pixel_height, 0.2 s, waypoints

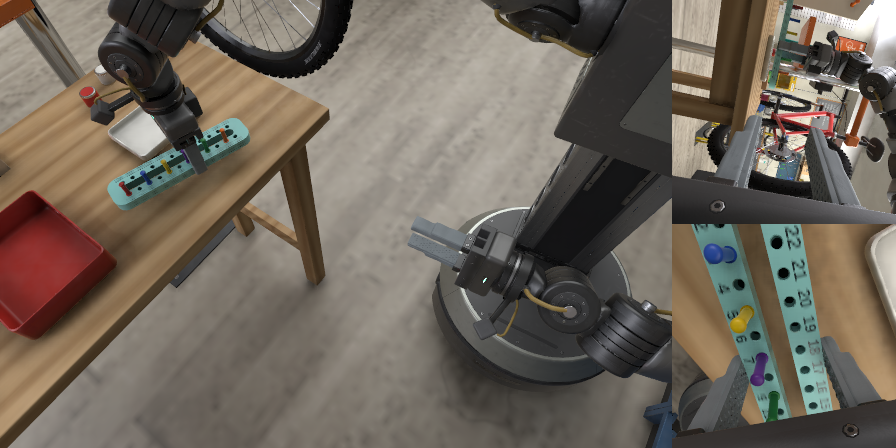R -273 560 476, 0 100 0, -60 0 80, 59. L 99 548 303, -87 0 49, 0 -100 0, 38. Camera 612, -3 86 51, 100 4 0

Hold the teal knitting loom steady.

R195147073500520500486 L418233064500500500500
